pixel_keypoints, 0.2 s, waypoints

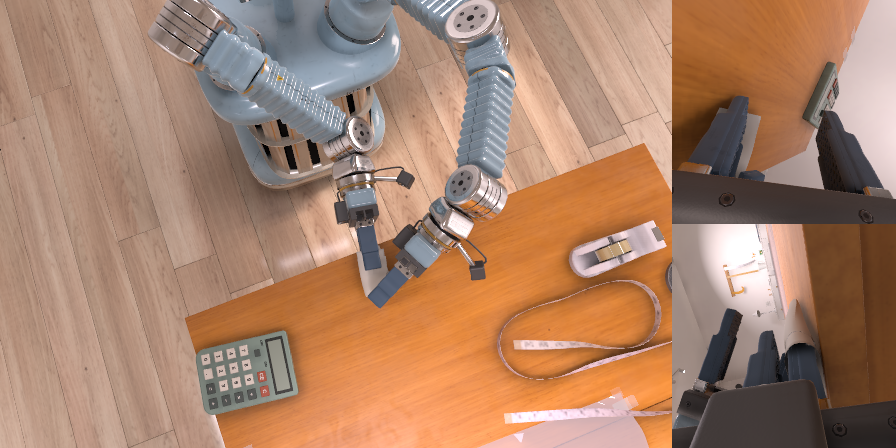R 62 67 941, 18 97 -14, -1 15 99, 12. L 80 114 910, -60 72 34, -34 15 -93, 57. Camera 1704, 0 -23 -97

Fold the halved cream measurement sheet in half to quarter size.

R516419507530514506529518511 L594525503539610501552591505
